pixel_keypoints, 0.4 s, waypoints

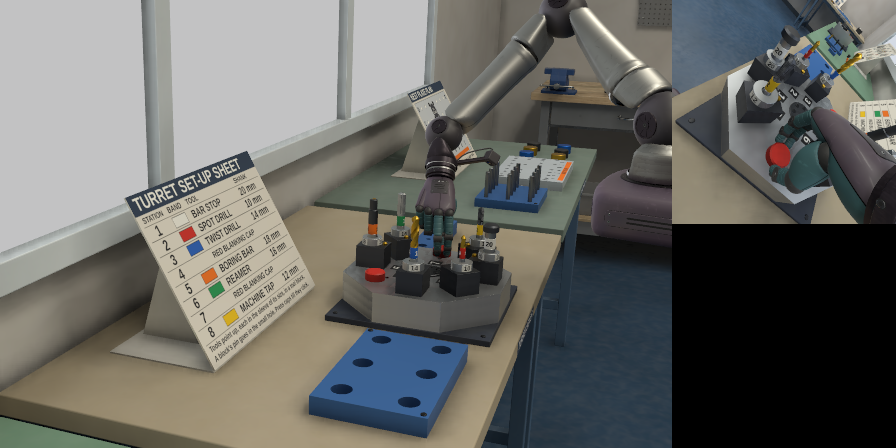R 213 45 1698, -2 96 27, -17 26 -95, 31, tips 15 22 124, 25 68 126, 6 69 126, -10 43 56, -22 41 51. Base. Camera 590, 2 -96 -27

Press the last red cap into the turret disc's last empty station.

R609423495606505499605518492t500493500i499509500m500508500r500498505l500498504 B500500500
